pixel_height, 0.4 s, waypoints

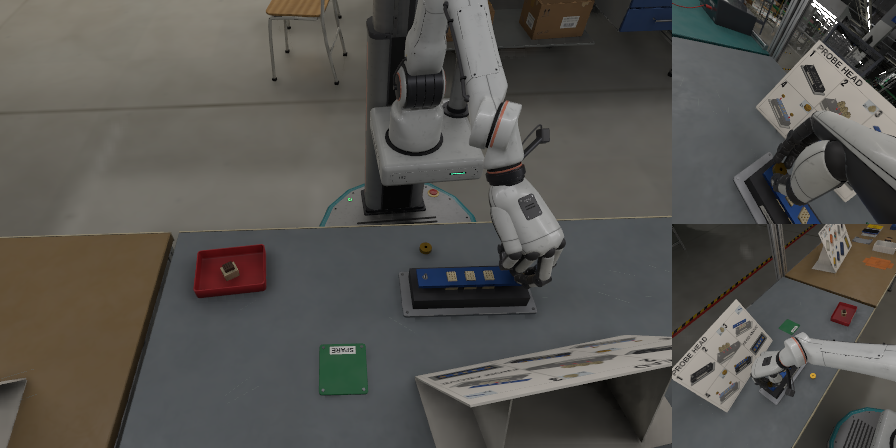R 332 749 539, 1 100 0, 44 0 -90, 17, tips 21 47 176, 34 84 178, 9 86 178, -14 60 80, -31 59 72. Base. Camera 840, -3 75 66, 100 4 0

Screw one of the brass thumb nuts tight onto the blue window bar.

R518266089500501500486t501510497i499494498m500496499r500500500l501500500 B500500500
